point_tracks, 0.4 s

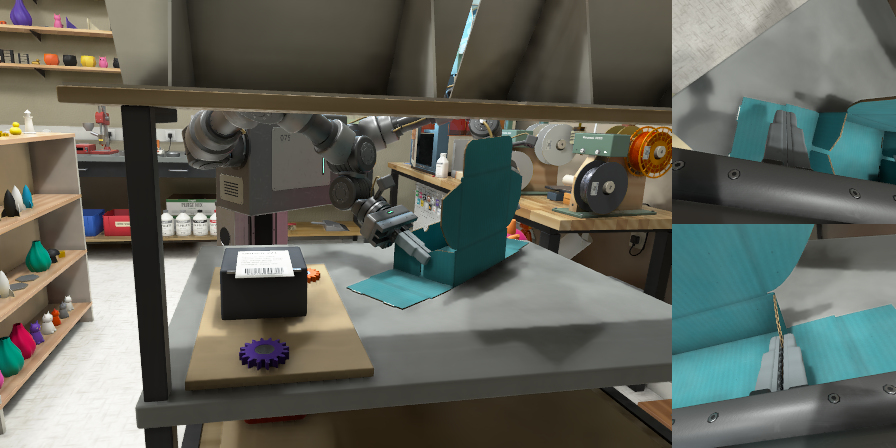R 166 60 822, 64 60 -48, -71 21 -68, 3. L 409 -44 1015, 19 92 -34, -68 -13 -73, 0. Base. Camera 289, 3 -97 -23
0: (379.7, 216.9, 0.879)
1: (427.4, 253.6, 0.829)
2: (420.5, 256.7, 0.814)
10: (496.1, 158.8, 1.056)
11: (510.9, 203.3, 1.007)
12: (514.3, 204.7, 1.022)
base: (0.000, 0.000, 0.000)

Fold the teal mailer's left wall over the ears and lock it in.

0: (374.8, 218.6, 0.885)
1: (421.3, 255.0, 0.832)
2: (414.6, 258.4, 0.819)
10: (519.1, 176.0, 1.133)
11: (530.7, 213.6, 1.063)
12: (533.2, 217.0, 1.077)
